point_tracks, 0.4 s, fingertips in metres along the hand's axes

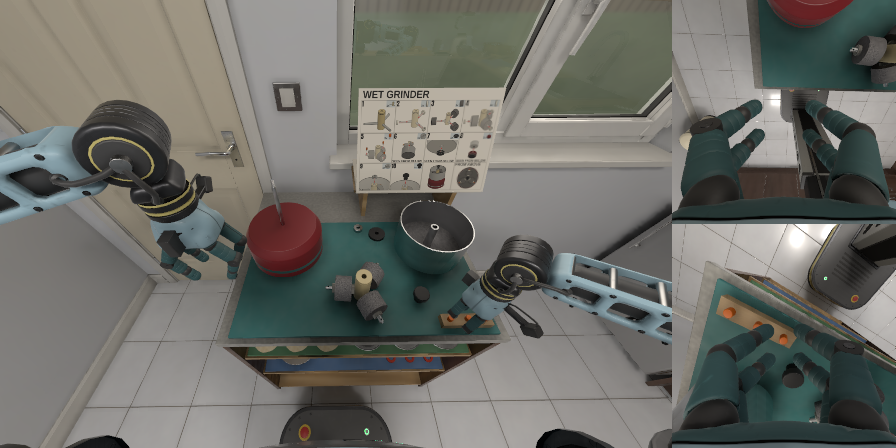R 303 215 518, 1 70 72, -86 37 -34, 20, tips 19 -18 131, 19 18 131, -19 18 131, -19 -18 131. L -207 70 388, 1 68 73, 100 -3 2, 44, tips 19 30 131, 19 -30 131, -19 -31 131, -19 30 131. Base. Camera 1444, 0 -68 -73
0: (491.4, 290.9, 0.432)
1: (471.7, 311.4, 0.525)
2: (460.4, 320.2, 0.511)
3 thumb: (0.019, -0.018, 0.131)
4 index: (0.019, 0.018, 0.131)
5 middle: (-0.019, 0.018, 0.131)
6 ring: (-0.019, -0.018, 0.131)
10: (179.9, 214.0, 0.300)
11: (234.2, 262.7, 0.388)
12: (196.8, 263.9, 0.387)
13 thumb: (0.019, 0.030, 0.131)
14 index: (0.019, -0.030, 0.131)
15 middle: (-0.019, -0.031, 0.131)
16 ring: (-0.019, 0.030, 0.131)
base: (0.000, 0.000, 0.000)

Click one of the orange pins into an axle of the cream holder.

0: (491.4, 291.0, 0.432)
1: (471.7, 311.5, 0.525)
2: (460.4, 320.3, 0.511)
3 thumb: (0.019, -0.017, 0.131)
10: (175.0, 254.6, 0.346)
11: (224.8, 287.9, 0.437)
12: (189.9, 293.7, 0.429)
13 thumb: (0.019, 0.031, 0.131)
